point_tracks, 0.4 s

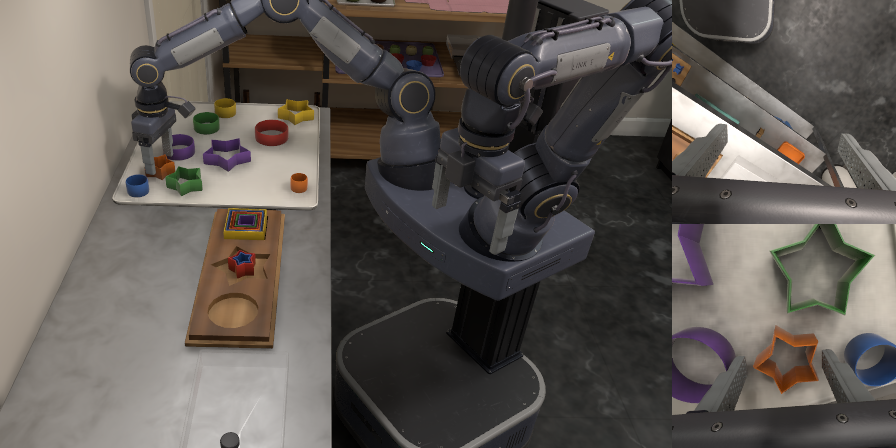R -398 -145 1504, -5 80 60, -27 56 -78, 73. L 184 -4 928, -4 80 60, 54 52 -66, 110. Base. Camera 833, 4 -80 -60
0: (152.0, 110.5, 1.432)
1: (167.9, 148.6, 1.540)
2: (148.2, 168.9, 1.467)
10: (482.0, 144.7, 0.857)
11: (500.1, 245.1, 0.885)
12: (437.0, 196.8, 0.971)
base: (0.000, 0.000, 0.000)

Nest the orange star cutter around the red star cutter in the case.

0: (152.4, 111.9, 1.435)
1: (168.2, 149.9, 1.543)
2: (148.5, 170.2, 1.470)
10: (482.1, 144.6, 0.857)
11: (500.1, 245.1, 0.885)
12: (437.0, 196.8, 0.971)
base: (0.000, 0.000, 0.001)
